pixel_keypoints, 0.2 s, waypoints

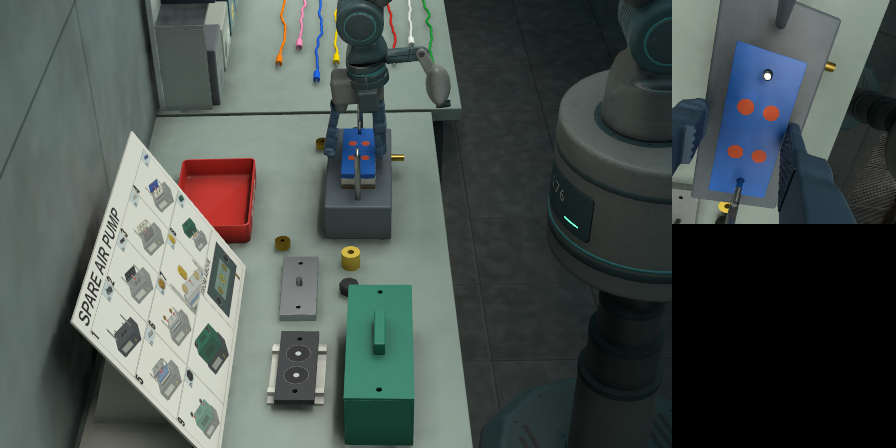R 67 -127 1888, 12 79 60, 99 -7 -11, 68. Camera 1146, -2 -80 -60

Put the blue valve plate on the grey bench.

R531295500524388499552385501
